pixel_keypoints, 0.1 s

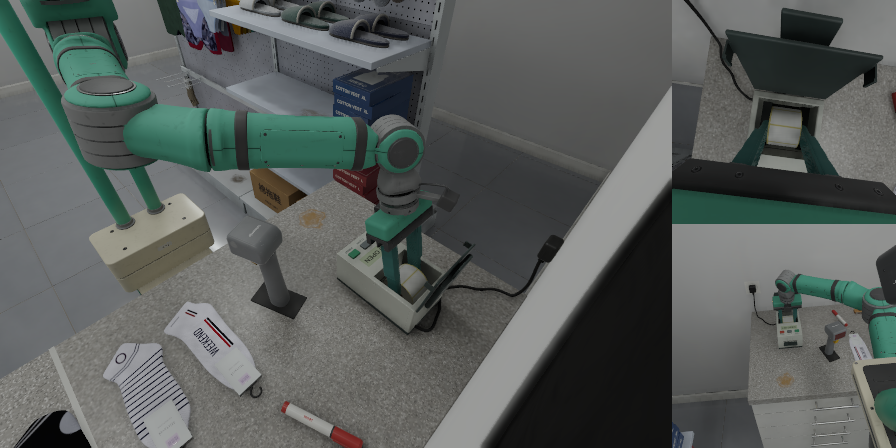R 133 105 655, 17 82 55, -70 49 -52, 54. Camera 600, 1 -72 -69

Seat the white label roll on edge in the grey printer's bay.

R563505501579562505554599497
